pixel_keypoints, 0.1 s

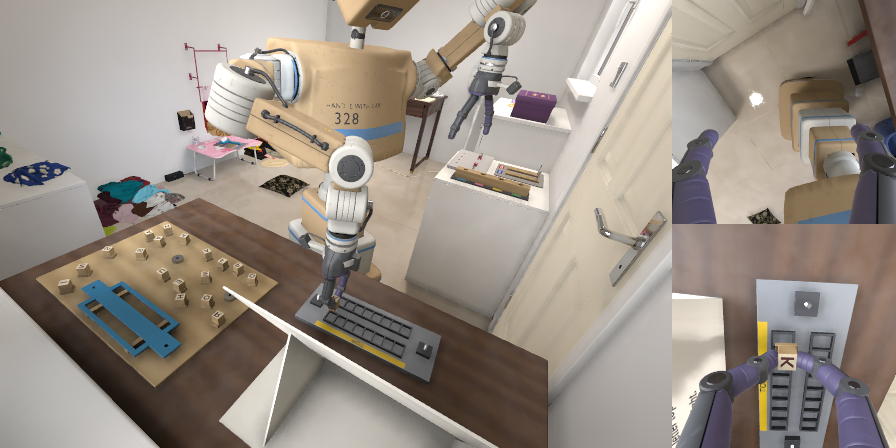R -4 160 651, -9 84 54, 45 -45 77, 11, tips 0 -11 145, 0 16 146. L 362 -249 832, -10 84 54, -84 22 -50, 126, tips 0 75 146, 0 -74 147. Base. Camera 1292, 10 -84 -54

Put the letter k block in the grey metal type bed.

R501546497495616506499607492t500527484i500457472 L648290500615364500648358500 B500500500
